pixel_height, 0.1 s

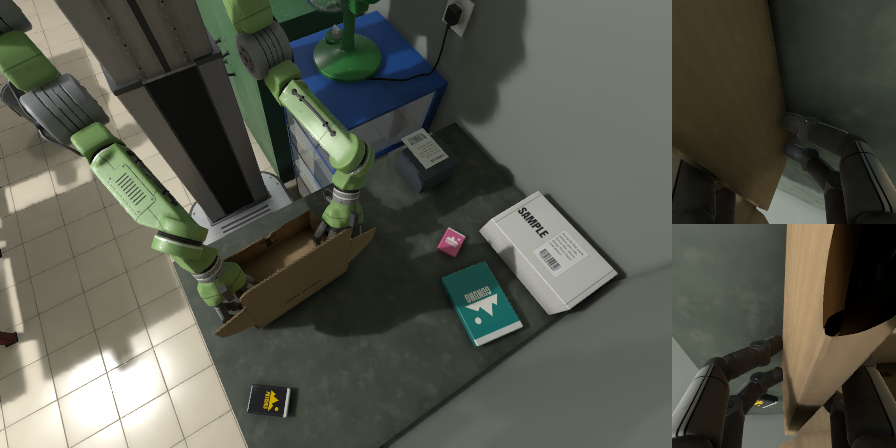R -185 772 136, 31 89 -34, 78 -3 62, 3, tips 19 -6 143, 18 14 142, -18 13 145, -18 -7 144. L 21 780 278, -10 81 -57, 83 38 40, 22, tips 18 4 141, 18 -33 146, -18 -17 147, -18 8 145. Base. Camera 799, 2 91 42, 100 -2 0

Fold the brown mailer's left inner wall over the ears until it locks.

R247310025500501500497t500513492i500490499m500476487r500523486 L334254000496504501484t500504503i500511500m500506498r500497499 B500500500
